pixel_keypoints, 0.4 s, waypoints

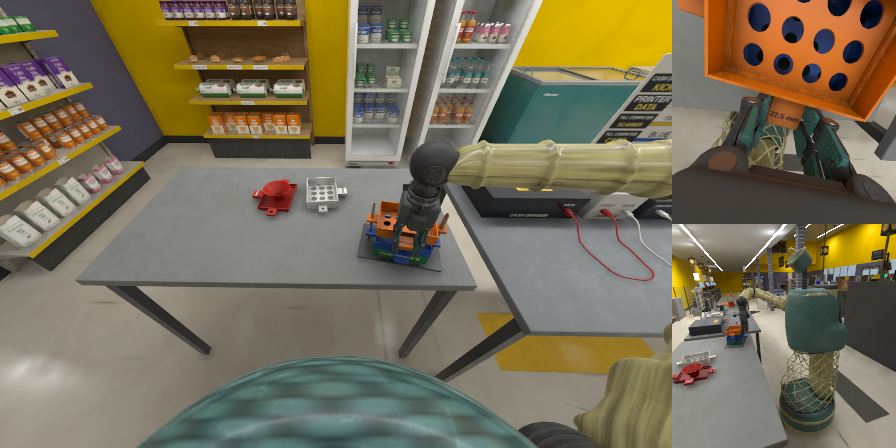R 184 50 587, 0 71 70, 98 16 -16, 39. Base. Head -1 45. Camera 567, 0 -71 -71

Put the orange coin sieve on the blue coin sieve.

R578488534557534528575539532 B500500500 E501500
